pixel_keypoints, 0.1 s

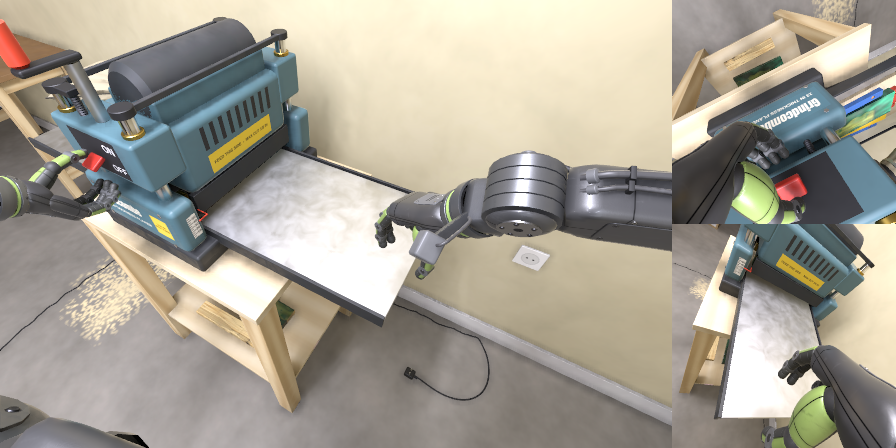R 104 47 505, 0 67 74, -57 -61 55, 60, tips 15 9 124, 24 84 125, 6 84 125, -10 40 66, -22 39 60. L -445 -97 595, 26 -71 65, 0 -67 -74, 51, tips 15 -14 124, 21 -80 125, 4 -80 125, -12 -81 121, -28 -83 109. Base. Head 16 47. Camera 1410, 0 -68 -73

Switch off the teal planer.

R581459498585572496548518501t500499499i500500500m500500500r500500500l501500499 L199487496243392492266442499t500500500i500501500m500500500r500500500l500500500 B500500500 E499500
